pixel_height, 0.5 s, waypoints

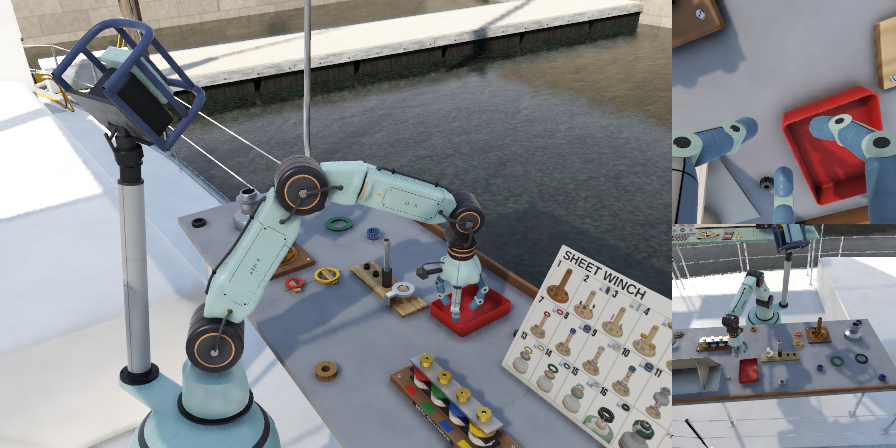R 241 845 1100, 1 100 4, 32 -4 95, 51, tips 0 -33 147, 29 16 147, -29 17 146. Base. Camera 941, -2 49 87, 100 5 0

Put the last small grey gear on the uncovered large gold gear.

R513321046496521496501t500500500i500500500m500500500 B500500500
